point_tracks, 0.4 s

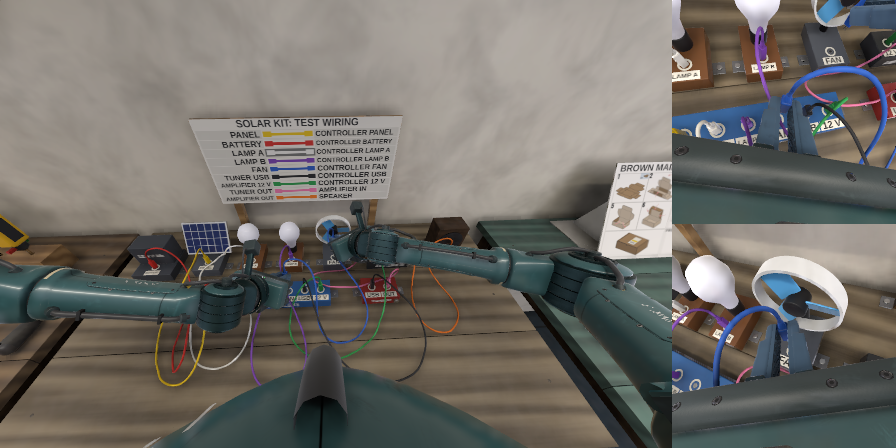R -2 45 632, -46 -1 89, 82 -38 42, 10. L -130 131 549, 22 3 97, 95 22 -22, 10. Base. Camera 569, 0 -75 -66
0: (357.6, 242.5, 0.526)
1: (329.9, 241.1, 0.626)
2: (338.6, 236.7, 0.639)
10: (253.9, 289.5, 0.432)
11: (287.6, 278.3, 0.545)
12: (276.6, 274.9, 0.552)
base: (0.000, 0.000, 0.000)

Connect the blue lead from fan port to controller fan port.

0: (356.9, 252.1, 0.546)
1: (331.6, 247.6, 0.648)
2: (337.4, 244.8, 0.657)
10: (257.4, 299.4, 0.450)
11: (287.7, 284.6, 0.565)
12: (280.5, 282.5, 0.569)
